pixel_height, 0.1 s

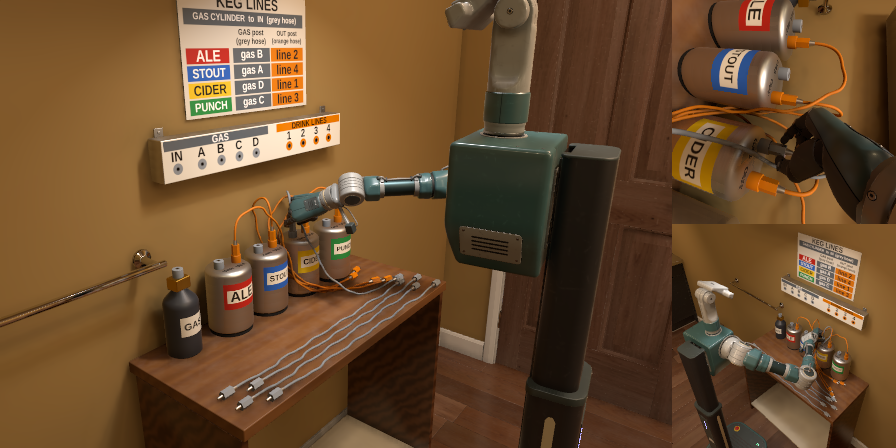R -117 504 1489, -36 61 71, -90 -2 -44, 9, tips 12 32 122, 15 67 125, 7 45 63, -10 43 55, -22 42 51. Base. Camera 727, 0 32 95, 100 -1 0

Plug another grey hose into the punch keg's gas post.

R296223232497501501501t501498501i500500500m500499502r500500502l500500502 B500500500
